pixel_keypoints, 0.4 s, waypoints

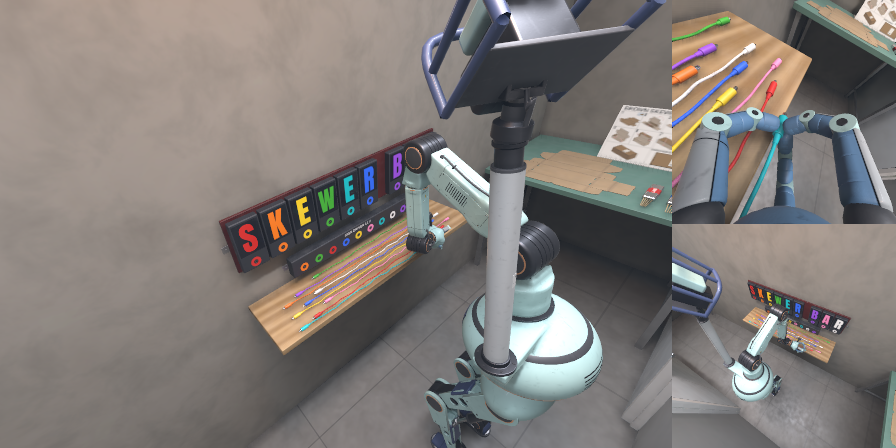R 451 40 1342, 59 -11 80, 75 43 -50, 7, tips 0 -14 133, 7 4 131, -10 7 133. Base. Camera 1661, -10 -82 -56

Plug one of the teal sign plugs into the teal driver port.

R590511502599503500601505505t500504498i498500500m505496497 B500500500
